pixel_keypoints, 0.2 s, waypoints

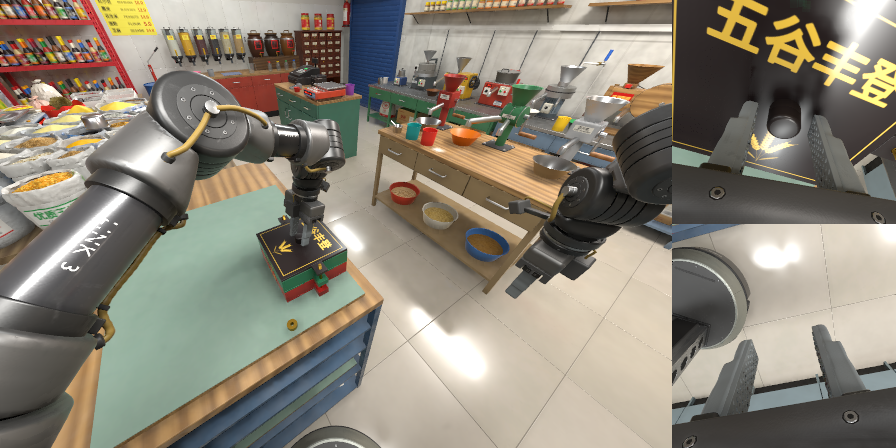R 366 118 442, 0 75 67, 84 -36 40, 46. L -102 34 623, -20 85 49, 69 48 -55, 42. Base. Camera 572, 0 -75 -66

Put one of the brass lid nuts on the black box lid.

R724525500 L468452483468519488456504481
